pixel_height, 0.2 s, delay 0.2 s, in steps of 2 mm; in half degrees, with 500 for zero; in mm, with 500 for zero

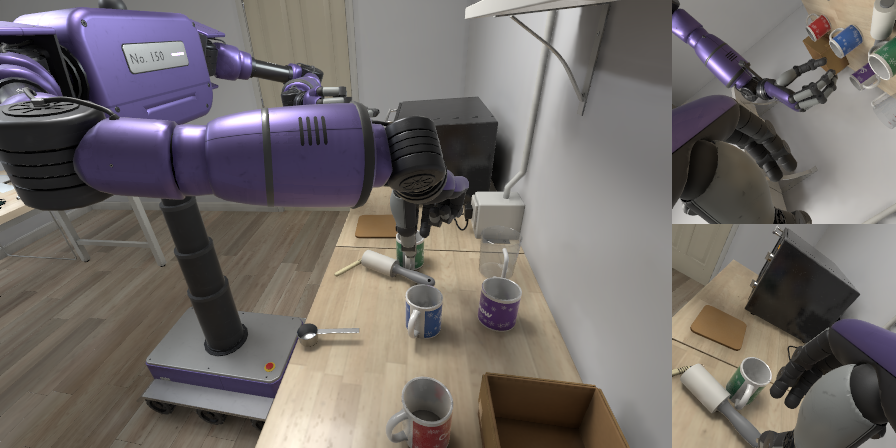R 142 425 667, 3 98 17, 42 -17 89, 49, tips 26 44 218, 41 119 220, 11 119 219, -17 71 115, -37 69 104. L 82 221 1069, 98 1 -22, 22 0 98, 60, tips 26 -39 218, 41 -125 219, 11 -125 219, -17 -70 116, -37 -68 104. Camera 1482, -5 48 87, 99 10 0

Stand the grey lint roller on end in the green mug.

R422252494495522521501t500500500i500500500m500500500r500500500l500500500 L369115630500500500499t500501500m500500500r500499499l500500500
